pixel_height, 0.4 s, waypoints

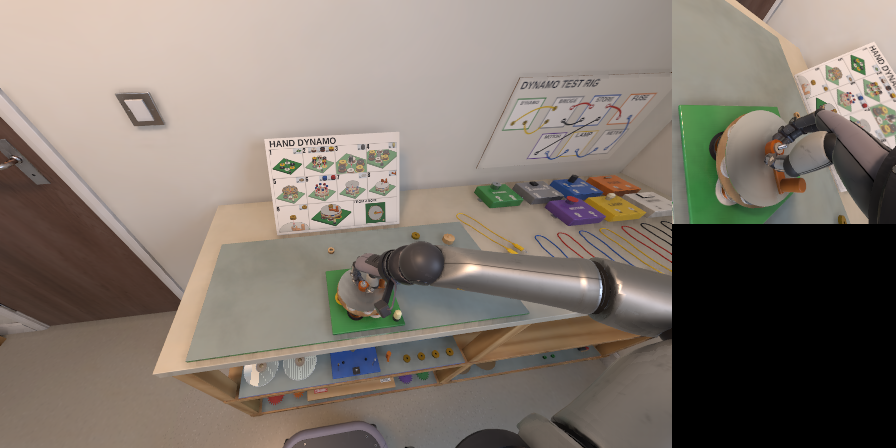R 66 474 287, 0 100 1, -66 -1 75, 18, tips 13 24 105, 20 54 106, 5 54 105, -9 36 47. Base. Camera 544, 0 69 72, 100 0 0

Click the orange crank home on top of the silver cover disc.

R363284070500500500502t500498500i500502500m500502500r500500500 B500500500
